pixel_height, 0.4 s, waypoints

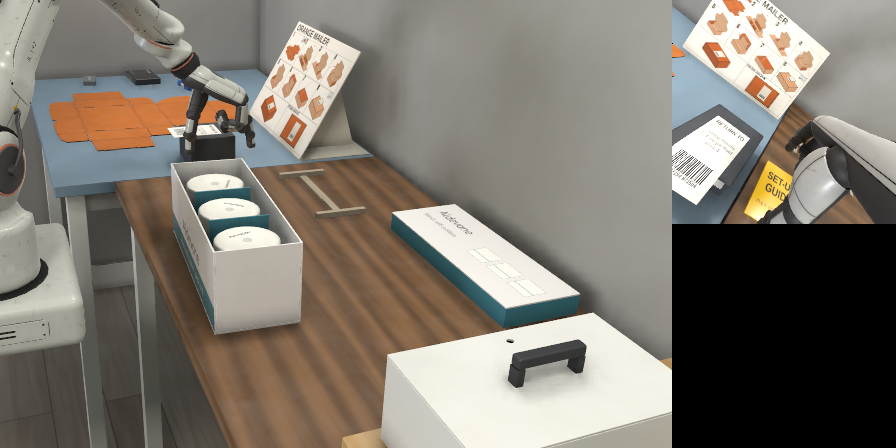R -236 572 1717, 0 100 0, 91 -1 41, 84, tips 21 -6 177, 22 138 178, 9 62 106, -14 57 94, -30 56 84. Base. Camera 655, 2 41 91, 100 -5 0

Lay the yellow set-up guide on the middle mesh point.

R220168019500499500499t500500500i500499500m499500499r500500500l500500500 B500500500
